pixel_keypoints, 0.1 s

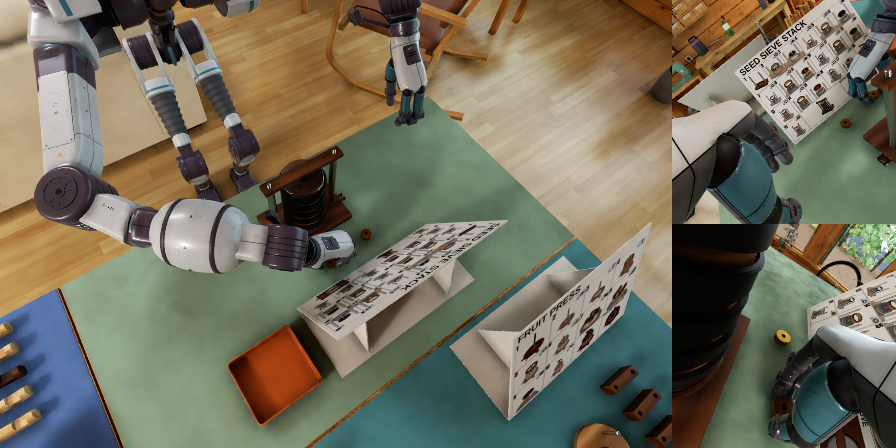R -14 94 983, -6 46 89, 92 -32 23, 22, tips 21 33 154, 34 74 155, 9 77 155. L 150 -282 945, -5 46 89, -42 -82 40, 44, tips 21 -25 153, 34 -90 155, 9 -90 154. Base. Camera 937, 5 -46 -89

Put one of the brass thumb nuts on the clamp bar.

R496525504489556505498551502t501514496i498495498m499496498 L570269500553313502567343499t500501500i500500500m500500500 B500500500
